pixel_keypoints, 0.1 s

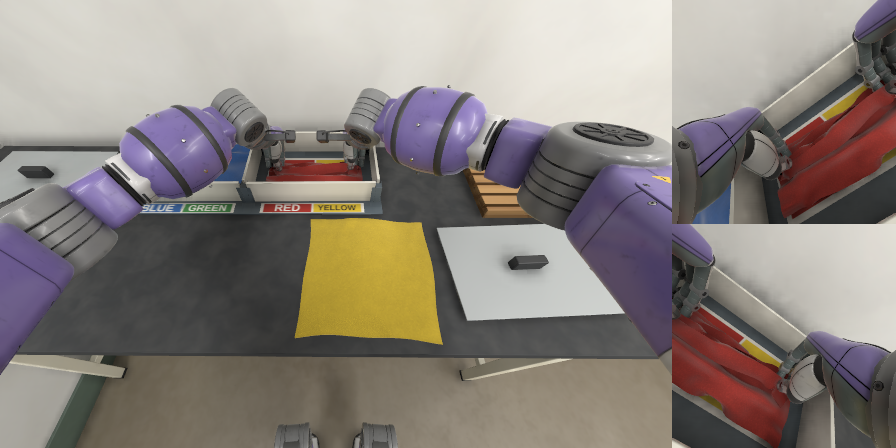R 37 -148 652, 0 59 81, -4 -81 58, 0, tips 15 46 121, 22 57 125, 3 55 124, -12 52 122. L -143 -147 651, 0 59 81, -3 81 -59, 0, tips 15 -43 123, 19 -56 125, 4 -52 124, -12 -49 122. Base. Head 0 54. Camera 470, 0 -58 -81

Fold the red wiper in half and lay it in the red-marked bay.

R516348502t505527485i497480491m501491496r500500500 L433349503t504469483i501522490m501507496r500500500 B500500500
